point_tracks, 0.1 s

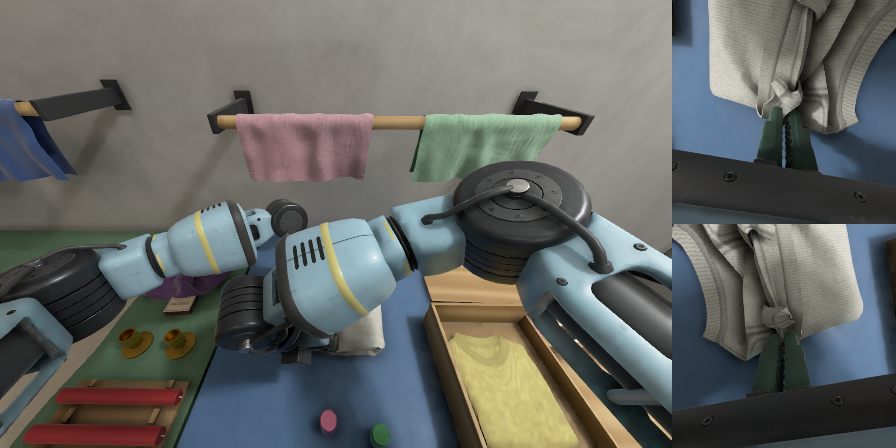R -17 229 428, 45 56 69, 89 -29 -35, 4. L -7 151 529, 44 78 45, -89 30 34, 5. Base. Head 0 38. Camera 481, 0 -79 -61
0: (288.7, 327.6, 0.345)
1: (320.8, 343.5, 0.432)
2: (331.7, 342.1, 0.424)
10: (307.2, 250.1, 0.475)
11: (327.5, 287.9, 0.534)
12: (337.0, 285.7, 0.525)
base: (0.000, 0.000, 0.000)
head: (0.001, 0.661)

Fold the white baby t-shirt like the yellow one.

0: (288.7, 327.8, 0.345)
1: (317.6, 344.0, 0.434)
2: (334.1, 342.0, 0.422)
10: (307.7, 250.3, 0.475)
11: (325.5, 288.6, 0.536)
12: (339.2, 285.5, 0.524)
head: (0.001, 0.663)
